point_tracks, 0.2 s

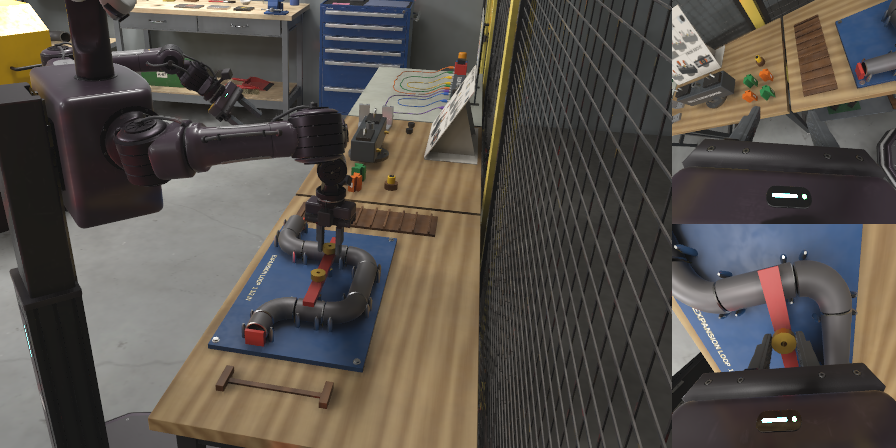R -15 57 1521, -3 89 45, 94 17 -28, 33. L -246 -300 1863, 75 57 34, -31 76 -58, 67. Base. Camera 818, 2 -89 -45
0: (329.8, 201.1, 1.467)
1: (318.3, 244.6, 1.529)
2: (339.2, 248.6, 1.514)
10: (218.0, 94.9, 1.823)
11: (245.4, 130.8, 1.838)
12: (256.9, 111.2, 1.889)
base: (0.000, 0.000, 0.000)

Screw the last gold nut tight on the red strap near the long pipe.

0: (329.8, 201.3, 1.467)
1: (325.7, 245.3, 1.527)
2: (331.6, 248.2, 1.515)
10: (218.1, 94.8, 1.823)
11: (245.4, 130.8, 1.839)
12: (256.9, 111.2, 1.889)
